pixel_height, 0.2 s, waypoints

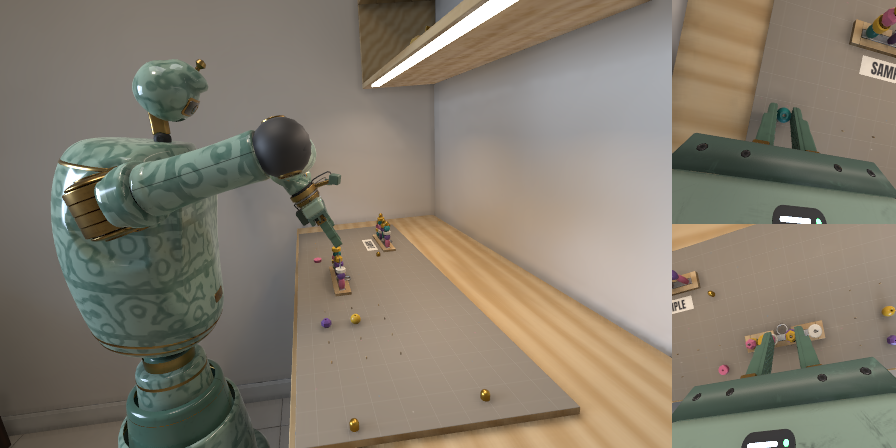R -22 261 852, 47 88 5, 10 0 -100, 30. L -48 334 1316, 48 88 5, 10 1 -100, 19. Base. Camera 391, -2 25 97, 100 8 0

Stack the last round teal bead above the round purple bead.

R336253122500500500495 L332220085499501499494 B500499500
